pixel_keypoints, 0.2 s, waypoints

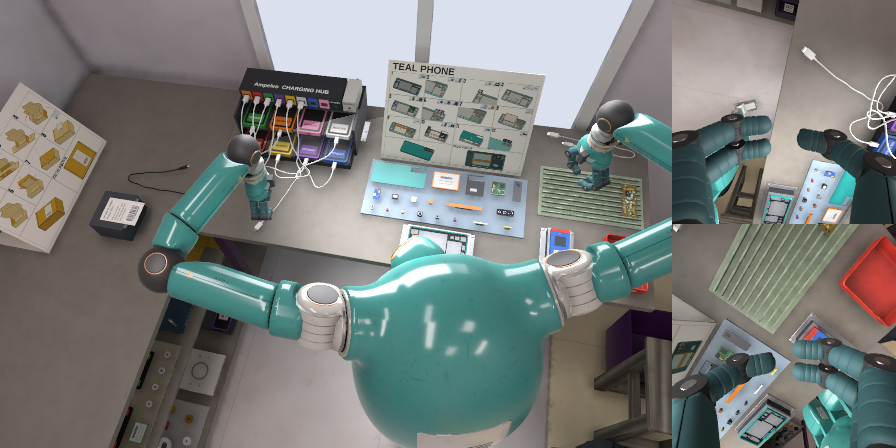R 612 -115 1309, 10 47 88, 46 76 -46, 14, tips 0 -16 130, 12 15 130, -12 15 131. L -176 -46 1325, 9 47 88, 6 -88 47, 21, tips 0 20 129, 12 -19 130, -12 -19 130. Base. Camera 1348, -9 -47 -88

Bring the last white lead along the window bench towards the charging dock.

R757388500736421501747439499t500500500i500499500m500500500 L420433500431459501429484499t500500500i500500500m500500500 B497482509
